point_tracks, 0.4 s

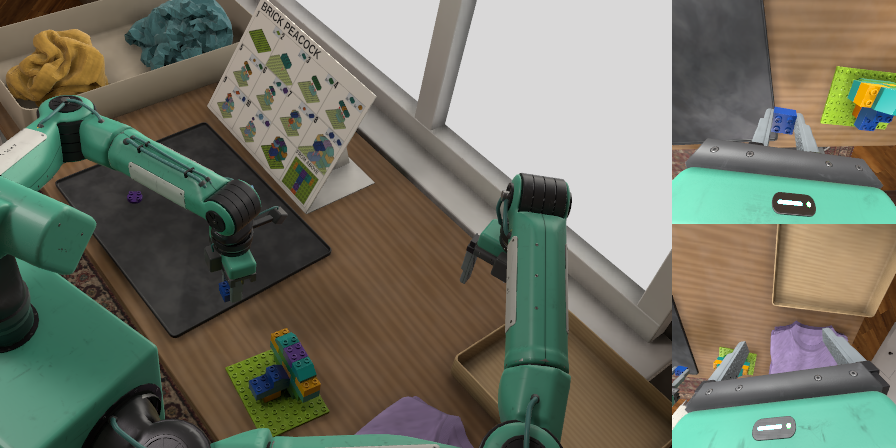R 258 110 1236, -10 68 72, 81 48 -34, 110. L -187 114 1415, -10 67 73, 42 70 -58, 30. Camera 1225, 10 -68 -73
0: (519.2, 242.4, 1.149)
1: (462.9, 272.4, 1.258)
2: (535.4, 314.6, 1.214)
10: (231.2, 242.6, 1.327)
11: (235.9, 296.6, 1.400)
12: (226.4, 275.9, 1.430)

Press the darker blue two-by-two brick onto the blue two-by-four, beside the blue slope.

0: (519.0, 242.3, 1.149)
1: (462.8, 272.3, 1.258)
2: (535.3, 314.5, 1.214)
10: (249.1, 284.5, 1.265)
11: (251.0, 332.5, 1.347)
12: (246.0, 323.2, 1.359)
